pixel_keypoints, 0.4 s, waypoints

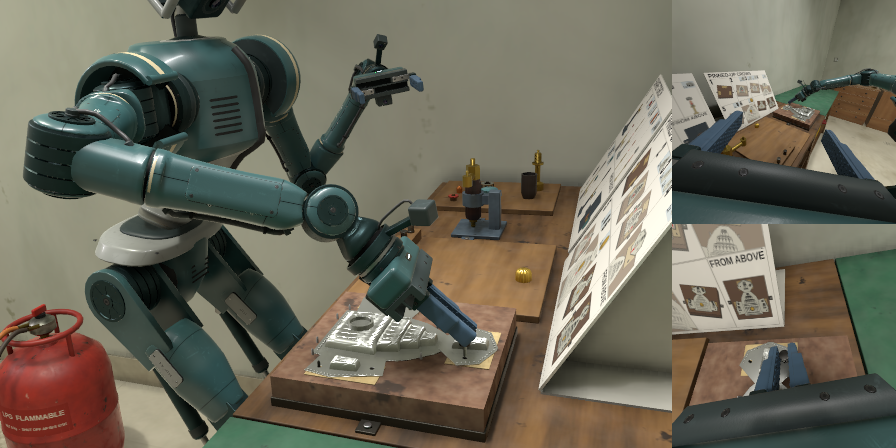R 149 123 782, 76 65 5, -21 31 -93, 12. L 110 -267 1349, 14 36 -92, -97 22 -6, 110. Base. Camera 448, -7 -95 -31

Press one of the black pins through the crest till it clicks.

R550568503626661497625673512 B500500500
